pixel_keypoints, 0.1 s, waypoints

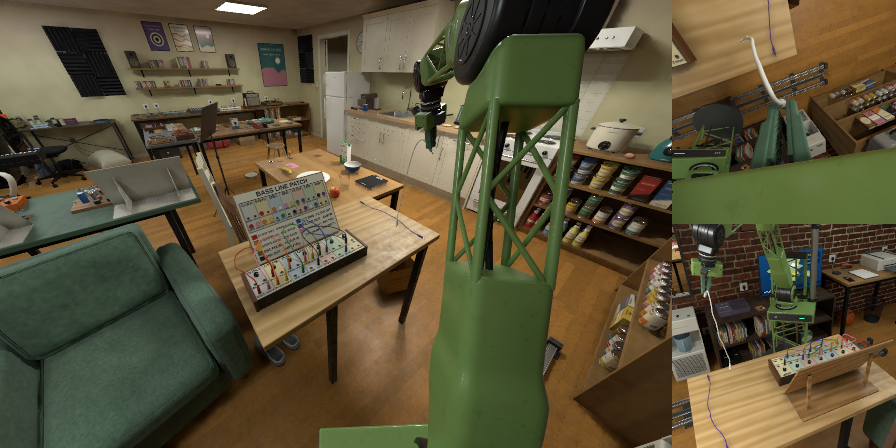R 354 -281 837, 26 76 60, 78 -53 34, 8. Base. Head -2 35. Camera 1493, 0 -82 -57

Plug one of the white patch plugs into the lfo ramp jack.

R596336506594387509596384504 B496505503 E499500
